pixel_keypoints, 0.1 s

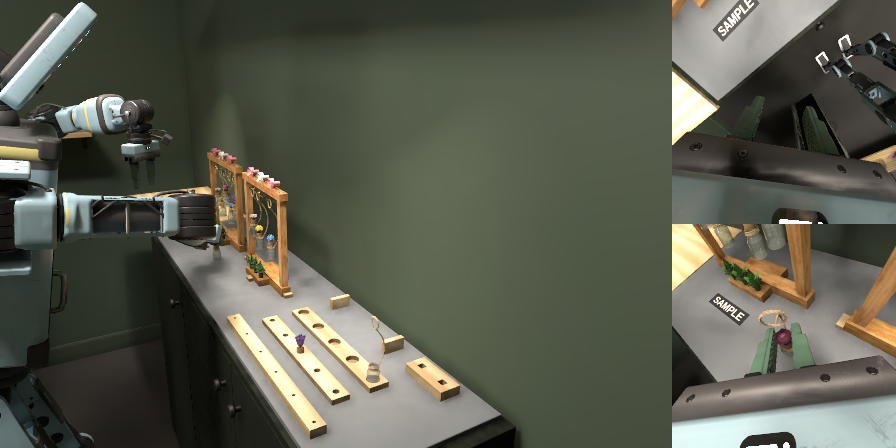R -359 52 1532, 19 28 94, 97 10 -22, 19. L -575 -123 1539, -1 96 29, -35 27 -90, 51. Base. Camera 602, 1 -95 -31

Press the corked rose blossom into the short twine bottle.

R362511501377527500383528503 L305378500 B500500500
